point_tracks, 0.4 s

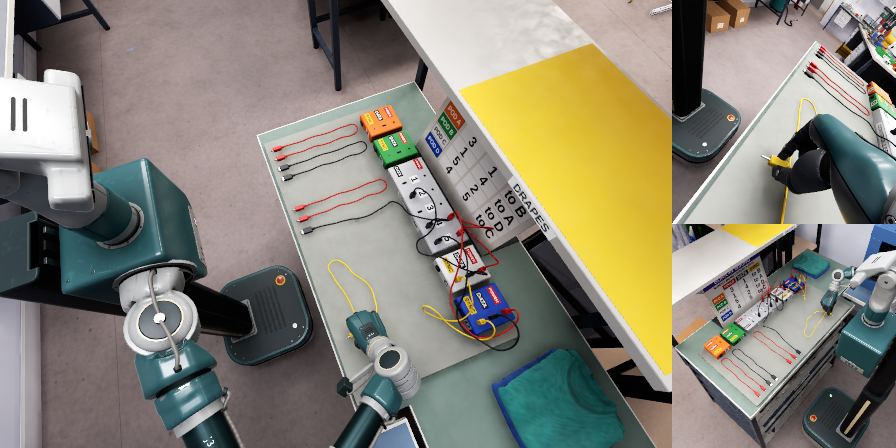R 51 281 808, -4 41 91, -42 -83 36, 0, tips 15 39 125, 15 60 126, 6 45 62, -10 42 56, -22 41 51. Base. Camera 1723, -5 -38 -92
0: (360.1, 327.2, 0.699)
1: (356.7, 336.3, 0.805)
2: (353.2, 328.9, 0.812)
3: (0.015, 0.039, 0.125)
4: (0.015, 0.060, 0.126)
5: (0.006, 0.045, 0.062)
6: (-0.010, 0.042, 0.056)
7: (-0.022, 0.041, 0.051)
base: (0.000, 0.000, 0.000)

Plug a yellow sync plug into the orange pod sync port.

0: (349.9, 317.9, 0.720)
1: (345.9, 326.6, 0.827)
2: (345.5, 318.6, 0.835)
3: (0.017, 0.054, 0.119)
4: (0.019, 0.040, 0.118)
7: (-0.021, 0.041, 0.052)
